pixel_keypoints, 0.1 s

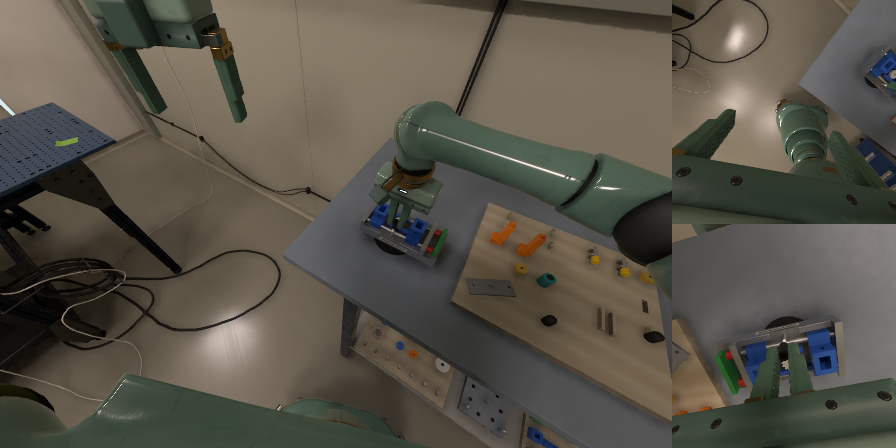R 131 -8 524, 0 62 79, -83 -43 35, 12. L -186 -157 323, 0 62 78, 98 15 -12, 110. Base. Camera 513, 0 -62 -78

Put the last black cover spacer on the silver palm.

R571433513562498514554492506 L303139500 B500500500
